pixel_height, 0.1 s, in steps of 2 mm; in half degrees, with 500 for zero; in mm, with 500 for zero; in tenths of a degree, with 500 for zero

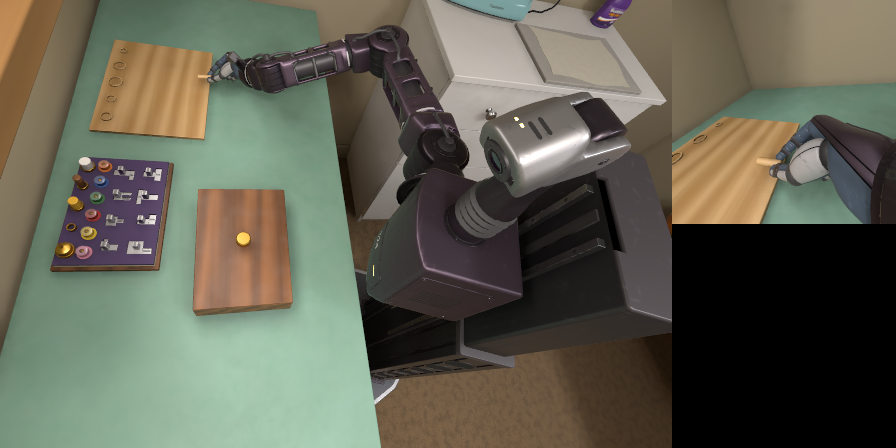R -170 653 720, -75 65 -9, -12 1 99, 0, tips 13 30 105, 14 48 106, 5 37 59, -8 34 52, -18 34 47. Base. Camera 1490, 20 87 45, 97 -23 0

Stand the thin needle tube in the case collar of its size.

R204076427502493494500t501507498i501494498m500500500r500500500l500500500 B500500500
